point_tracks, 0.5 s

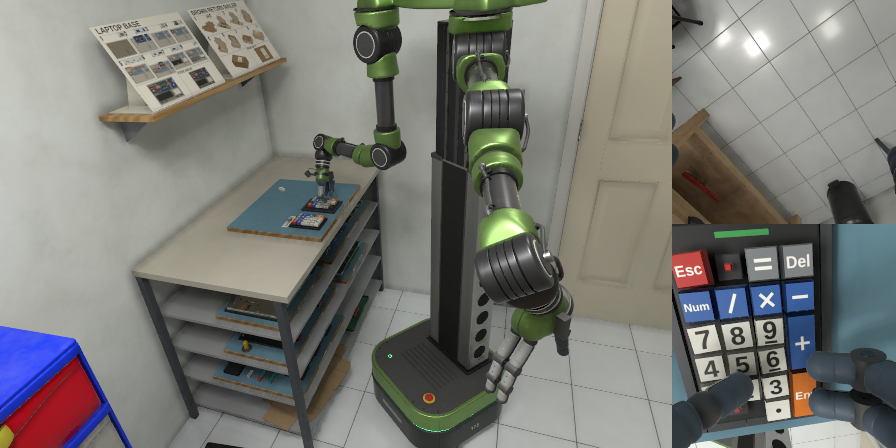R -39 -112 1927, 14 80 59, 32 -60 73, 30, tips 0 -26 133, 12 21 130, -12 21 130. L 307 226 700, 10 86 50, 87 -32 38, 126, tips 0 75 145, 12 -74 147, -12 -74 147. Base. Camera 906, -10 -86 -49
0: (321.8, 173.3, 1.856)
1: (324.1, 200.4, 1.909)
2: (328.0, 194.0, 1.945)
3: (0.000, -0.026, 0.133)
4: (0.012, 0.021, 0.130)
5: (-0.012, 0.021, 0.130)
10: (540.4, 308.5, 0.641)
11: (561.8, 347.3, 0.728)
12: (496.3, 388.4, 0.673)
13: (0.000, 0.075, 0.145)
14: (0.012, -0.074, 0.147)
15: (-0.012, -0.074, 0.147)
base: (0.000, 0.000, 0.000)

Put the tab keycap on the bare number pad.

0: (294.2, 181.6, 1.804)
1: (297.7, 210.1, 1.847)
2: (299.3, 204.6, 1.886)
3: (0.000, -0.022, 0.129)
4: (0.012, 0.020, 0.130)
5: (-0.012, 0.020, 0.130)
10: (540.8, 309.5, 0.640)
11: (562.1, 348.1, 0.728)
12: (496.6, 389.3, 0.672)
